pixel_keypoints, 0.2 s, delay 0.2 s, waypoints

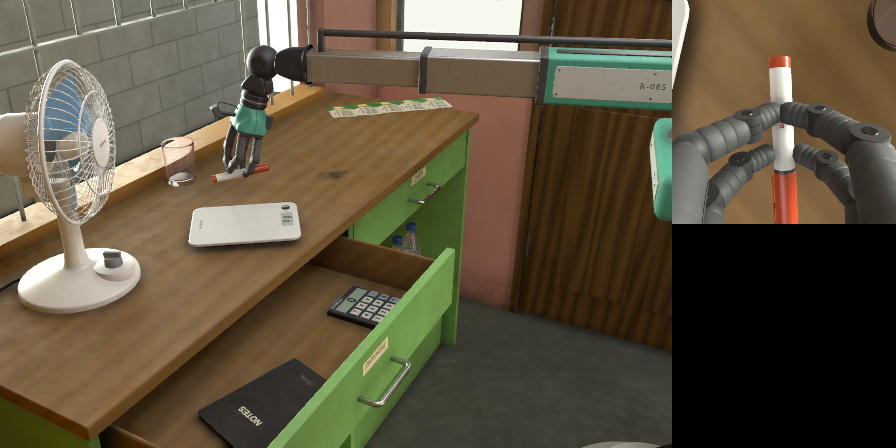R -225 -126 1592, -28 89 35, -40 -44 80, 0, tips 18 -8 143, 18 4 142, -18 13 146, -18 -14 145. Camera 805, -2 -89 -45

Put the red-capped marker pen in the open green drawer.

R415344491t500497501i500505501m500493498r500507498
